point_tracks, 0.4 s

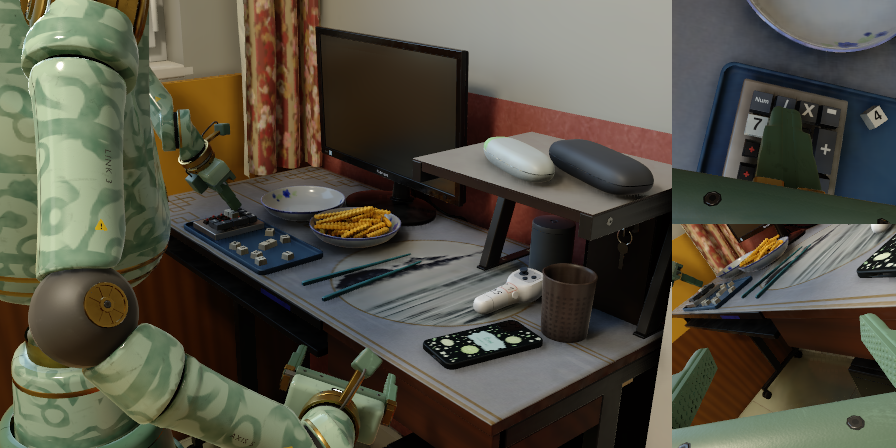R 11 189 1018, 14 -25 96, 95 30 -5, 110. L -212 -43 1632, 45 65 61, 60 28 -75, 0. Base. Camera 579, -1 -94 -35
0: (330.8, 413.9, 0.903)
1: (296.2, 353.3, 1.022)
2: (391.9, 384.7, 1.015)
10: (200.9, 161.7, 1.559)
11: (235.3, 203.6, 1.624)
12: (230.4, 201.1, 1.639)
base: (0.000, 0.000, 0.000)

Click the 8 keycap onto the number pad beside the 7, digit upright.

0: (330.8, 413.9, 0.903)
1: (296.1, 353.3, 1.022)
2: (391.8, 384.8, 1.015)
10: (201.3, 166.0, 1.562)
11: (235.7, 207.6, 1.628)
12: (230.8, 205.1, 1.643)
